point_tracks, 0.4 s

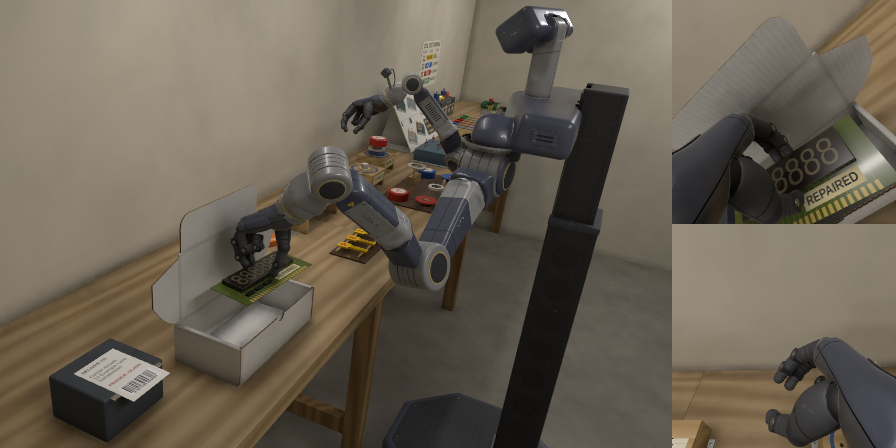R 47 -304 1833, -49 86 -13, -73 -32 60, 30, tips 15 25 124, 24 69 125, 6 70 125, -10 40 66, -22 39 60. L -134 73 1035, -16 91 38, 87 31 -39, 40, tips 15 -20 124, 24 -74 125, 7 -75 125, -10 -42 56, -22 -42 51. Base. Camera 1495, 9 -92 -38
0: (368.0, 95.7, 1.849)
1: (355.7, 129.0, 1.818)
2: (344.0, 125.5, 1.848)
3: (0.015, 0.025, 0.124)
4: (0.024, 0.069, 0.125)
5: (0.006, 0.070, 0.125)
6: (-0.010, 0.040, 0.066)
7: (-0.022, 0.039, 0.060)
10: (267.7, 201.6, 0.990)
11: (274.0, 269.4, 1.023)
12: (246.7, 258.3, 1.046)
13: (0.015, -0.020, 0.124)
14: (0.024, -0.074, 0.125)
15: (0.007, -0.075, 0.125)
16: (-0.010, -0.042, 0.056)
17: (-0.022, -0.042, 0.051)
base: (0.000, 0.000, 0.000)

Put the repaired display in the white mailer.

0: (368.1, 95.8, 1.849)
1: (355.9, 129.0, 1.818)
2: (344.1, 125.5, 1.849)
3: (0.015, 0.024, 0.124)
6: (-0.011, 0.040, 0.066)
7: (-0.021, 0.039, 0.060)
10: (263.7, 222.4, 1.011)
11: (271.2, 286.3, 1.048)
12: (250.3, 279.5, 1.064)
13: (0.016, -0.033, 0.121)
14: (0.023, -0.065, 0.124)
15: (0.006, -0.070, 0.124)
16: (-0.011, -0.042, 0.056)
17: (-0.021, -0.042, 0.051)
base: (0.000, 0.000, -0.001)
